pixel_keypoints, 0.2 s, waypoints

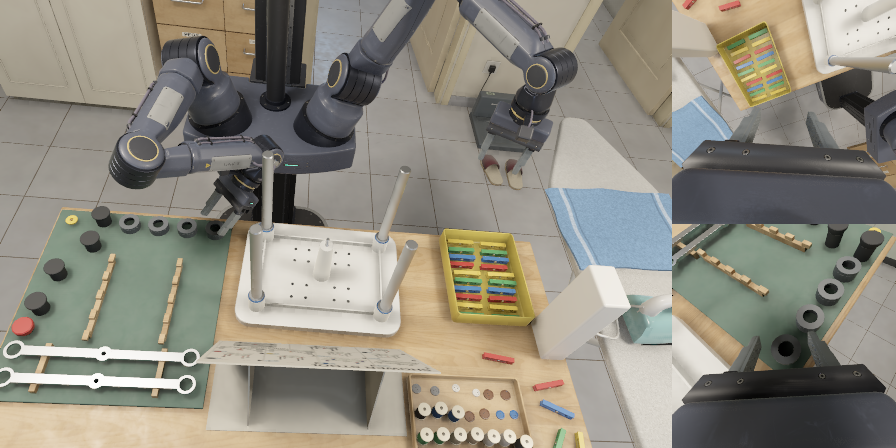R -310 -8 1226, -62 75 23, -65 -65 39, 68. L 348 -135 1021, -13 60 79, -89 -42 18, 66. Base. Camera 1061, 13 -60 -79

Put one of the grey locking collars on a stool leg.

R406447513 L686339500 B500500500
